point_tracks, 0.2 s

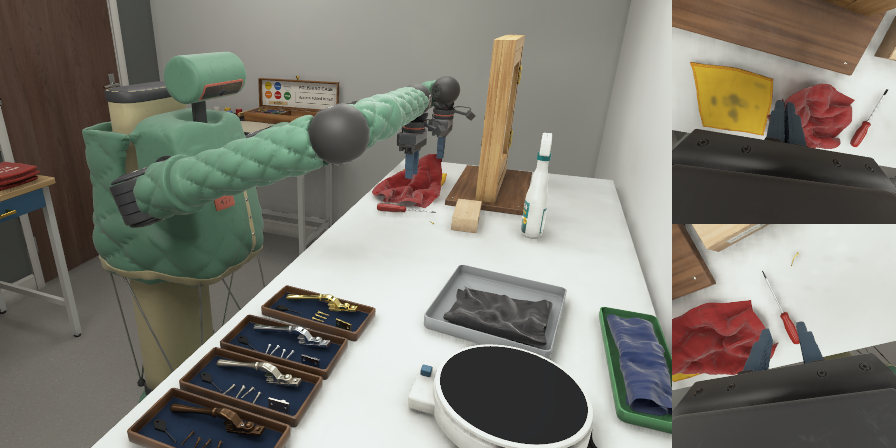R 221 -152 1469, 0 92 38, -45 34 -83, 35. L 347 -231 1666, 0 92 39, -37 36 -86, 2. Base. Camera 558, 0 -92 -39
0: (412.9, 130.5, 1.423)
1: (413.5, 168.9, 1.492)
2: (407.4, 173.7, 1.446)
10: (442.4, 117.4, 1.620)
11: (438.7, 154.4, 1.657)
12: (440.0, 152.8, 1.676)
base: (0.000, 0.000, 0.000)

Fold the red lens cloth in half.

0: (415.0, 131.1, 1.432)
1: (415.6, 169.3, 1.500)
2: (409.3, 174.0, 1.455)
10: (442.5, 117.3, 1.620)
11: (438.7, 154.4, 1.655)
12: (440.2, 152.6, 1.677)
